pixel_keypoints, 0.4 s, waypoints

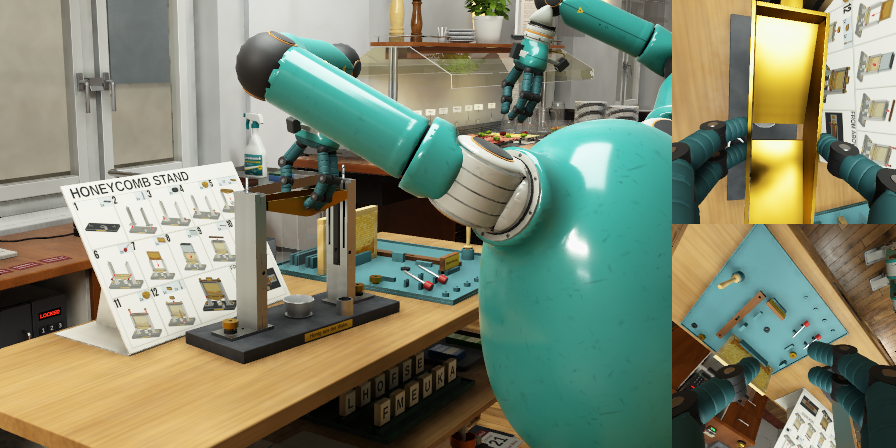R 364 -235 1790, -29 91 29, 26 36 -89, 38, tips 0 -28 145, 12 27 147, -12 27 147. L -63 -50 1510, -29 95 13, -72 -31 63, 52, tips 0 34 145, 12 -34 147, -12 -36 147. Base. Camera 480, 0 -98 -19

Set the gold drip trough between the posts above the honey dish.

R694245500667324502680336498t500500500i500500500m500500500 L483416509453505506475520512t500481495i500517496m500517497 B500500500
